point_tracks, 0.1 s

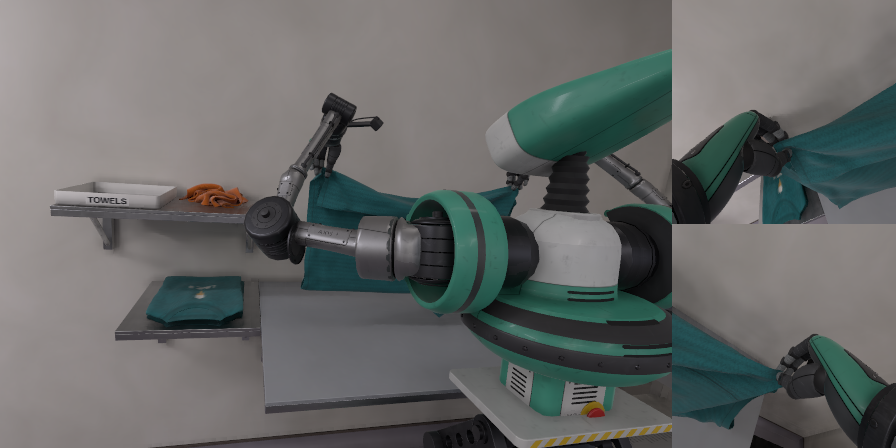R 561 -116 1152, -14 88 45, -18 -47 86, 0, tips 16 47 122, 20 60 126, 4 58 125, -13 53 122, -27 55 109. L -25 -139 1015, -14 88 46, 18 48 -86, 0, tips 17 -46 121, 22 -62 125, 3 -60 124, -12 -56 122, -28 -58 109. Base. Camera 1354, 9 -98 -19
0: (527.5, 148.9, 1.098)
1: (515.2, 187.3, 1.143)
2: (511.4, 184.8, 1.160)
3: (0.016, 0.047, 0.122)
4: (0.020, 0.060, 0.126)
5: (0.004, 0.058, 0.125)
6: (-0.013, 0.053, 0.122)
7: (-0.027, 0.055, 0.109)
10: (332.0, 129.8, 0.960)
11: (326.5, 174.1, 1.006)
12: (325.4, 171.5, 1.024)
13: (0.017, -0.046, 0.121)
14: (0.022, -0.062, 0.125)
15: (0.003, -0.060, 0.124)
16: (-0.012, -0.056, 0.122)
17: (-0.028, -0.058, 0.109)
base: (0.000, 0.000, 0.000)

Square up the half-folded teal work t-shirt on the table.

0: (528.2, 143.2, 1.096)
1: (516.1, 181.9, 1.141)
2: (512.2, 179.6, 1.158)
3: (0.019, 0.071, 0.108)
4: (0.020, 0.041, 0.118)
5: (0.004, 0.050, 0.122)
6: (-0.013, 0.054, 0.122)
7: (-0.027, 0.056, 0.109)
10: (332.6, 123.0, 0.958)
11: (327.0, 167.7, 1.004)
12: (325.9, 165.2, 1.021)
13: (0.019, -0.069, 0.109)
14: (0.020, -0.045, 0.119)
15: (0.004, -0.054, 0.122)
16: (-0.012, -0.057, 0.122)
